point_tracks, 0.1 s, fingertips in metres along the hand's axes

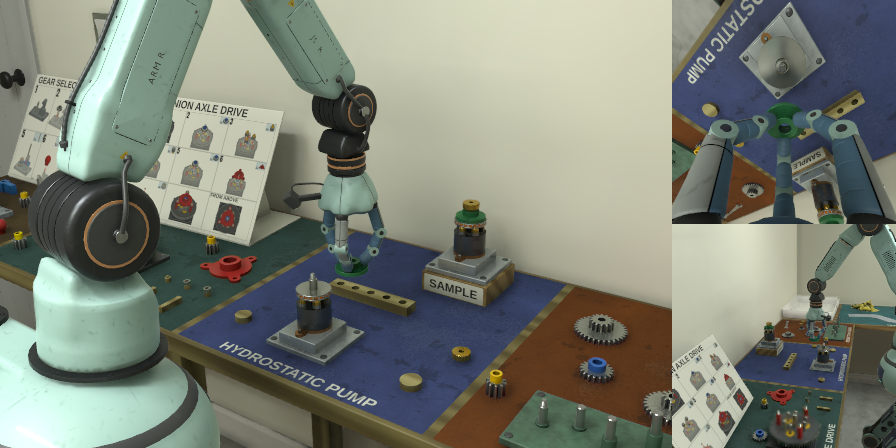R 24 56 1224, 5 92 39, 27 -38 88, 24, tips 0 -19 146, 18 10 146, -18 11 146. Base. Camera 657, -3 -93 -38
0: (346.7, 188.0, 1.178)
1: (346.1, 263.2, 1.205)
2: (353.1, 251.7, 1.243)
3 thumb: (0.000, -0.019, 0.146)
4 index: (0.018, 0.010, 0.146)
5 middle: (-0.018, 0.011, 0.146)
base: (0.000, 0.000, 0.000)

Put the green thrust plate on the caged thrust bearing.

0: (323.3, 182.3, 1.163)
1: (324.0, 256.8, 1.196)
2: (329.2, 249.2, 1.222)
3 thumb: (0.000, -0.007, 0.141)
4 index: (0.002, 0.001, 0.138)
5 middle: (-0.002, 0.001, 0.138)
